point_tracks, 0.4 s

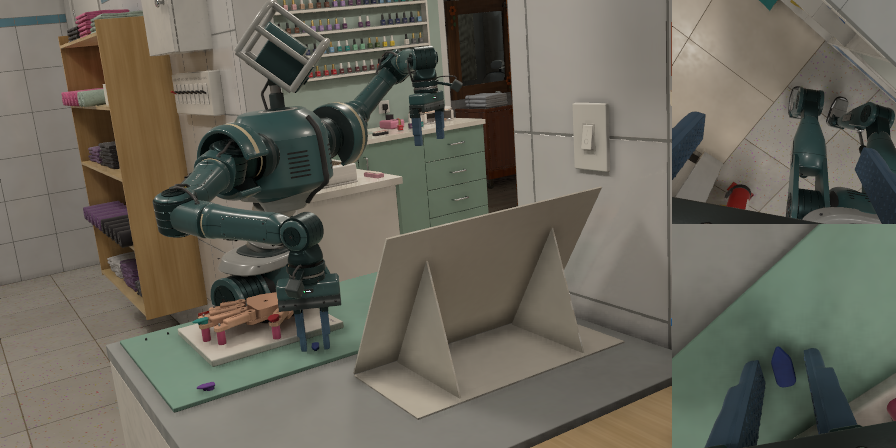R -38 215 1351, 11 97 23, -99 11 0, 30. L 251 -231 1996, 11 97 22, -58 24 -78, 110. Base. Camera 529, -11 -97 -22
0: (306.5, 278.7, 1.324)
1: (327.8, 340.1, 1.351)
2: (300.3, 343.1, 1.351)
10: (425.2, 91.7, 1.969)
11: (416.7, 140.6, 1.945)
12: (440.1, 133.2, 2.046)
base: (0.000, 0.000, 0.000)

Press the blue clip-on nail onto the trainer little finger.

0: (306.5, 278.3, 1.324)
1: (319.5, 340.7, 1.351)
2: (308.4, 341.9, 1.351)
10: (425.1, 91.7, 1.969)
11: (416.6, 140.7, 1.945)
12: (440.1, 133.2, 2.046)
